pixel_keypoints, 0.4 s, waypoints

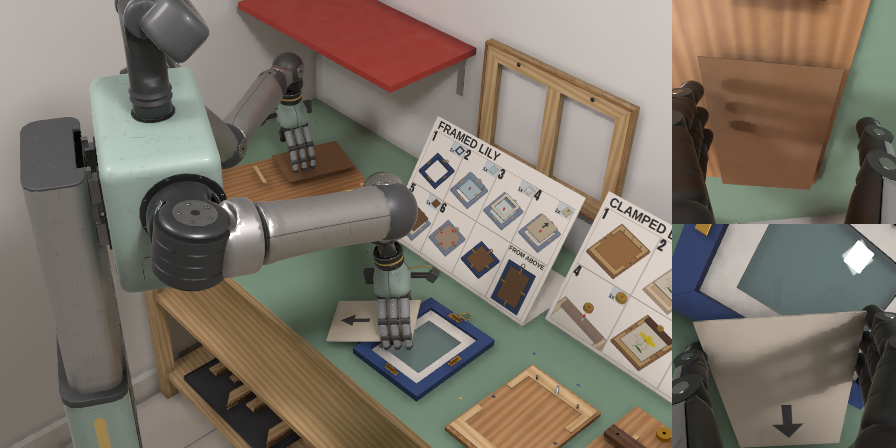R 137 199 2061, 20 83 52, -19 55 -81, 126, tips 0 -76 145, 23 71 147, 0 70 146, -23 70 147. L -109 -187 2531, 3 80 60, -39 -54 74, 126, tips 0 74 145, 23 -73 147, 0 -74 147, -23 -73 147. Base. Camera 1443, -1 -80 -61

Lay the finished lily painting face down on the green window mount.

R555569499568609496559670501t500510504i500494501m500494502r500494502 L454328500t500500500i500500500m500501500r500501500 B500500500
